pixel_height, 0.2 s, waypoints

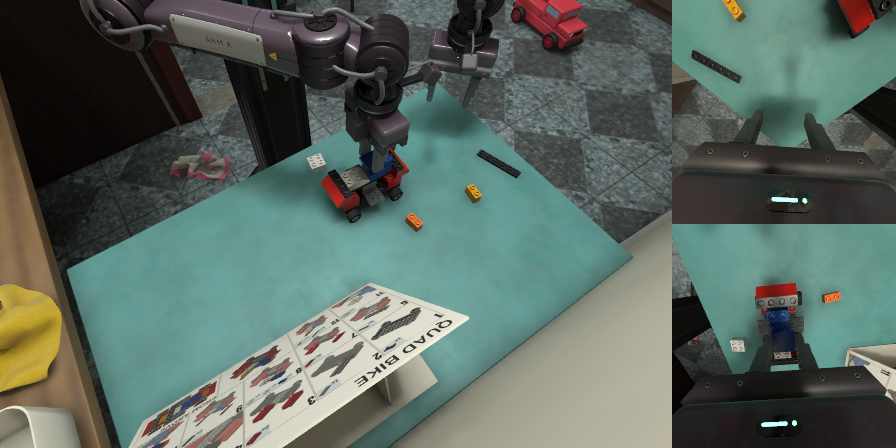R 50 520 413, 0 100 -1, 50 -1 -87, 31. L 210 534 570, 0 100 0, -96 0 27, 59. Base. Camera 644, -2 88 47, 100 2 0

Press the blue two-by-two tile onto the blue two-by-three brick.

R372152121501500500489 L448100097500505500500 B500500500
